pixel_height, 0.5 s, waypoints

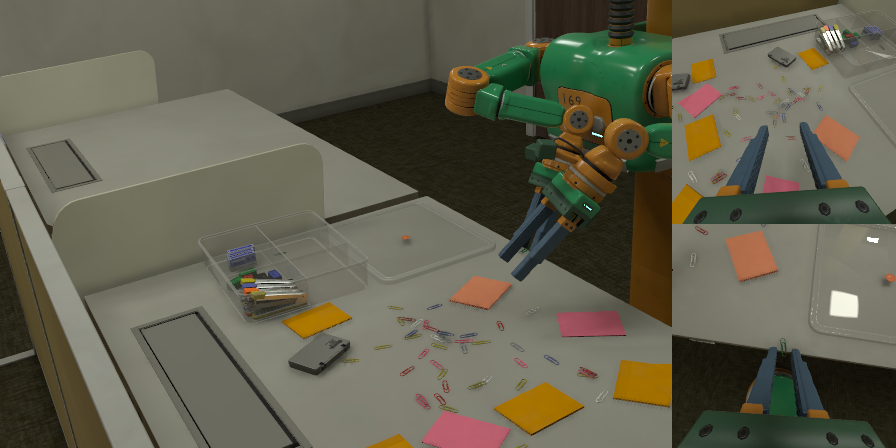R 281 658 1348, -42 87 -24, -51 0 86, 20. L 202 555 1080, -68 73 -5, -15 -7 99, 45. Camera 668, -4 40 92, 100 10 0

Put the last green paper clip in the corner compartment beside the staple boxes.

R529242010500500500486 L514261113501501500500
